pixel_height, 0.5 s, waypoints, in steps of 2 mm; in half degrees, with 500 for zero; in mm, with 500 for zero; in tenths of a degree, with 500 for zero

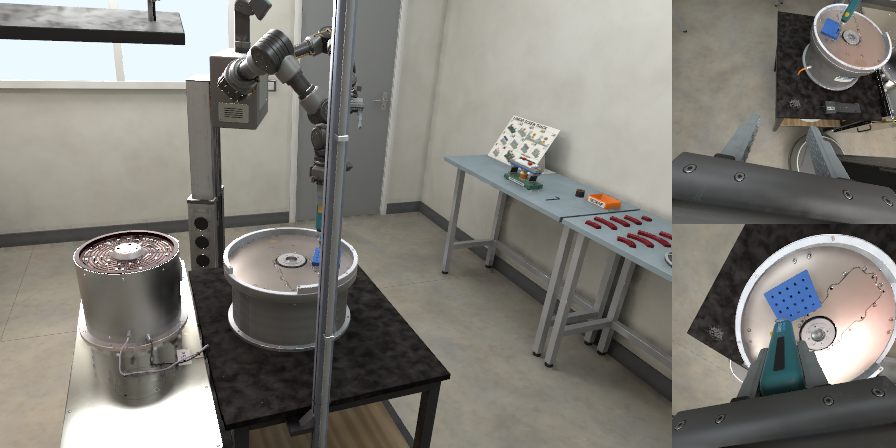R -8 596 1592, 0 100 0, -31 0 -95, 34. L 98 476 2213, 11 77 -63, -99 0 -17, 60. Base. Camera 1711, 2 39 92, 100 -6 0

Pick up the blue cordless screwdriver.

R322199560500500500466 L351124618500500500500 B500500500
